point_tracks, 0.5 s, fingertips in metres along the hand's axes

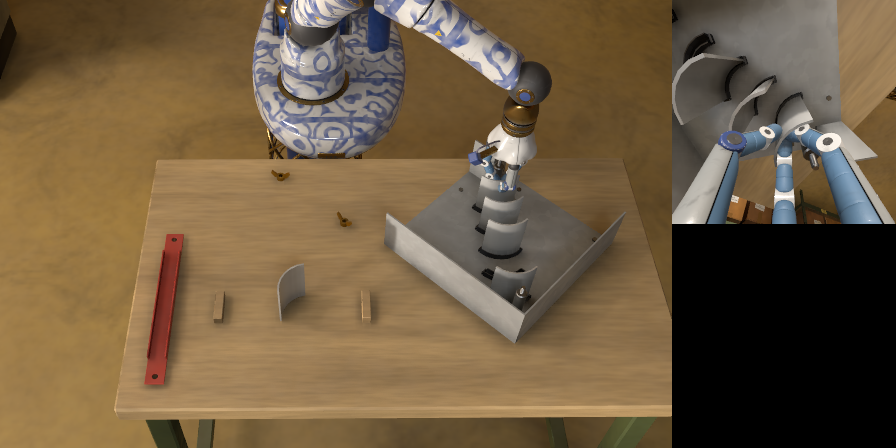R 321 -82 1571, -2 62 79, -4 -79 62, 0, tips 0 -11 146, 6 4 146, -5 4 146. Base. Camera 2141, 1 -62 -79
0: (513.1, 137.0, 1.477)
1: (501.8, 184.5, 1.565)
2: (500.0, 176.6, 1.578)
3 thumb: (0.000, -0.011, 0.146)
4 index: (0.006, 0.004, 0.146)
5 middle: (-0.005, 0.004, 0.146)
base: (0.000, 0.000, 0.000)

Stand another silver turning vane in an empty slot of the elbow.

0: (513.0, 137.2, 1.477)
1: (502.6, 188.7, 1.559)
2: (499.1, 172.9, 1.584)
3 thumb: (0.000, -0.019, 0.146)
4 index: (0.015, 0.009, 0.146)
5 middle: (-0.015, 0.009, 0.146)
